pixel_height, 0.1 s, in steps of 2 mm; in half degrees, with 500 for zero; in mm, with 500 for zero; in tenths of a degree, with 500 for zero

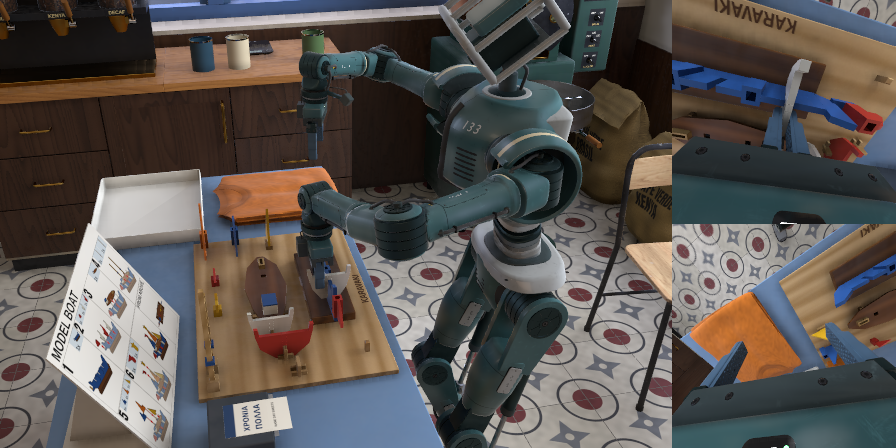R -59 694 1607, -1 100 -1, -11 -1 -99, 110. L -48 855 1227, 0 100 0, 20 0 -98, 7. Base. Camera 1809, -1 50 87, 100 1 0

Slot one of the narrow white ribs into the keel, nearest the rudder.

L318282474500500500493 B500500500
